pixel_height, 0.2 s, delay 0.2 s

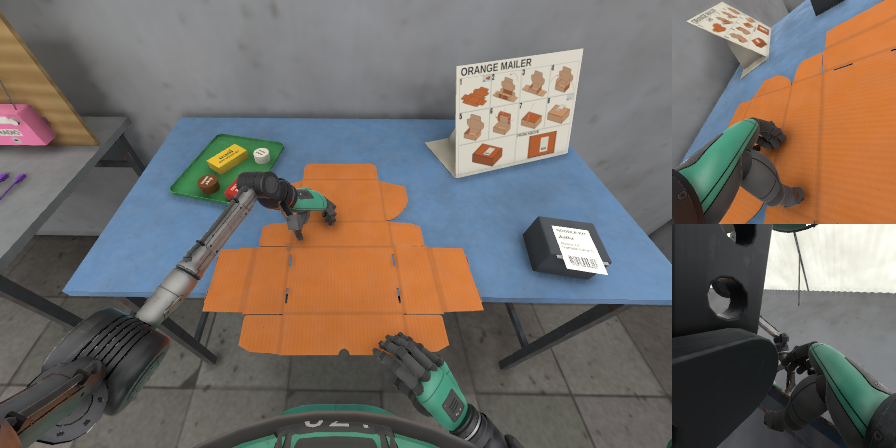R 94 566 128, -68 40 62, -30 -92 27, 73, tips 15 3 124, 21 91 126, 4 90 126, -12 92 122, -28 93 108. L -53 559 445, 0 100 1, -82 1 -57, 72, tips 15 -3 124, 22 -91 125, 4 -89 125, -12 -92 122, -28 -93 108. Base. Head 0 48. Camera 576, 0 77 63, 100 0 0

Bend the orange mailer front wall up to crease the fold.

R385349011500500500496t500503500i500499500m500498500r500498500l500498501 L314230006499500501502t499500500m499496501r500500500l500499500 B500500500 E500500
